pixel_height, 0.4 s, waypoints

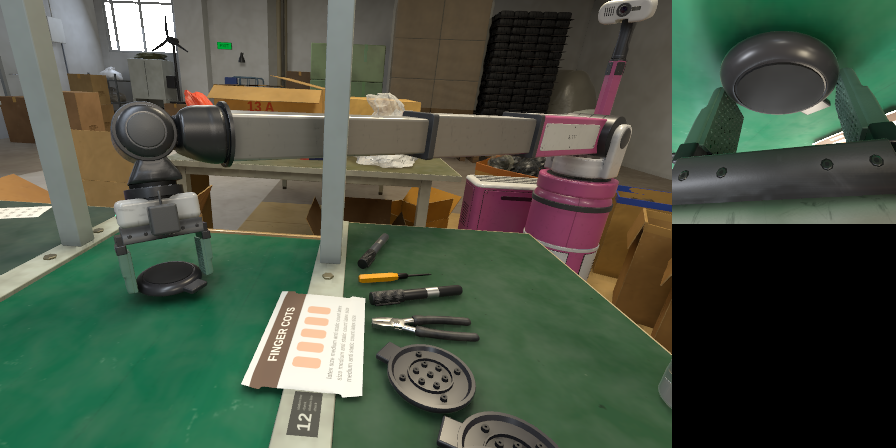R -214 243 423, 16 96 -22, 82 -1 57, 82. Camera 269, 2 36 93, 100 -4 0

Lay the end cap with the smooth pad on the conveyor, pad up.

R169282012500499500494
